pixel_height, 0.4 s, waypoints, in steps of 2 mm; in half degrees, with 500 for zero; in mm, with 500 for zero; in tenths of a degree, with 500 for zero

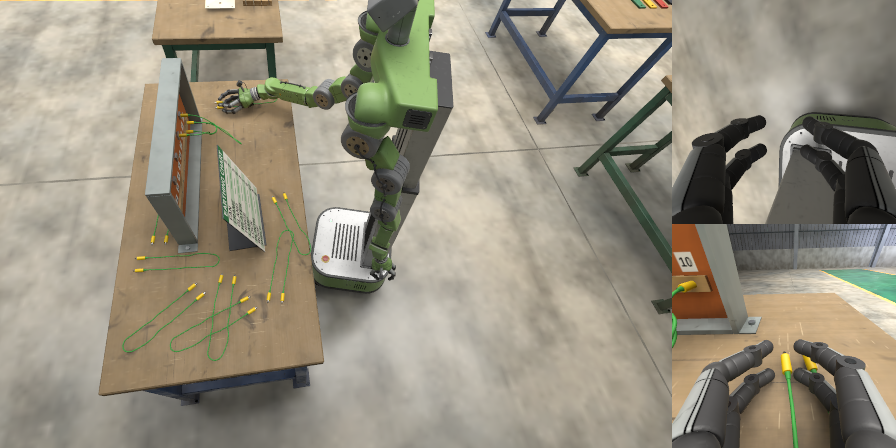R -433 1246 1332, -94 31 -16, -16 0 99, 22, tips 18 -19 147, 18 19 147, -18 19 147, -18 -19 147. L 364 1622 648, 26 96 -14, -96 27 11, 40, tips 18 28 147, 18 -28 147, -18 -28 147, -18 28 147. Base. Camera 2112, 7 87 49, 100 -8 0

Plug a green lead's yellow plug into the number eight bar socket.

R222103433500499500499t500500500i500500501m500501500r500500500 L383274245500500500501t500500500i500500500m500500500r500500500 B500500500
